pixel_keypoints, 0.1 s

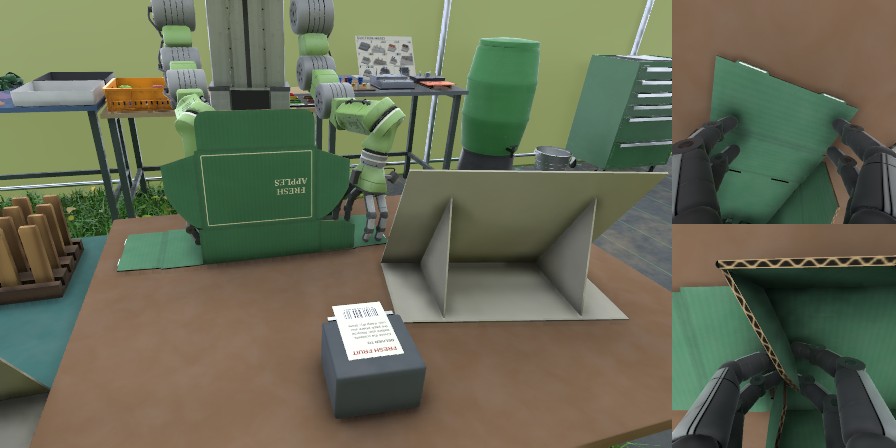R -274 34 952, -4 89 45, 96 -9 25, 0, tips 18 0 143, 18 14 143, -18 5 142, -18 -10 143. L 48 2 1022, -22 92 33, 56 40 -73, 105, tips 19 61 147, 18 -60 146, -18 -61 147, -18 60 147. Base. Camera 486, 3 -89 -45

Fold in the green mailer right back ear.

R374457511375531512384530511t500508495i500495499m500496498r500507498 L530420506533506511503479500t500495501i500506501m500503500r500498500 B500500500
